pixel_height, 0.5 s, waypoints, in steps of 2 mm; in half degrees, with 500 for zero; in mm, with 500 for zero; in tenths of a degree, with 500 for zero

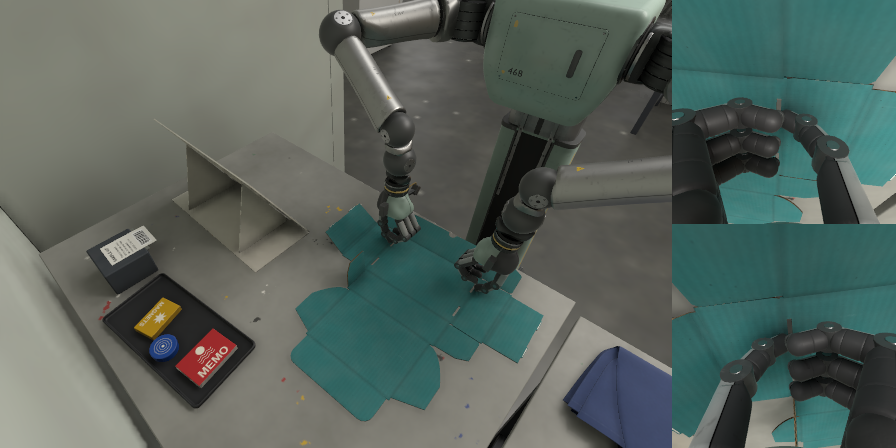R 129 761 703, -2 99 -13, 74 -7 -67, 0, tips 0 -2 146, 23 11 108, 0 12 109, -23 11 108. L 321 761 544, -14 99 -1, 74 10 -67, 0, tips 0 3 146, 23 -11 108, 0 -11 108, -23 -11 108. Base. Camera 1583, -2 71 71, 100 3 0

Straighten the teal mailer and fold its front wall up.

R390237408499498498500t500512494i500500500m500501501r500500500 L478285409501498501500t500490496i500500500m500500500r500500500 B500500500
